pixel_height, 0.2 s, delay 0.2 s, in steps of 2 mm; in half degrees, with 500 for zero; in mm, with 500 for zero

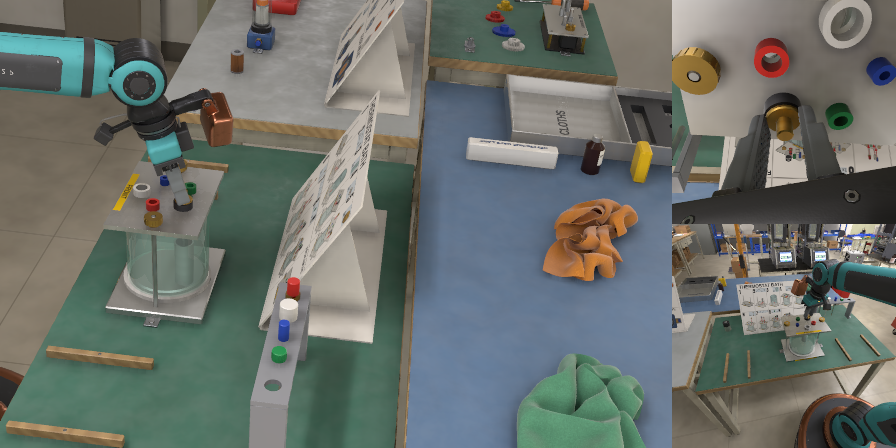R -190 873 1421, 27 96 8, -27 0 96, 24. Camera 1841, 4 54 84, 100 -7 0

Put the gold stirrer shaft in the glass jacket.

R180187488500500500501
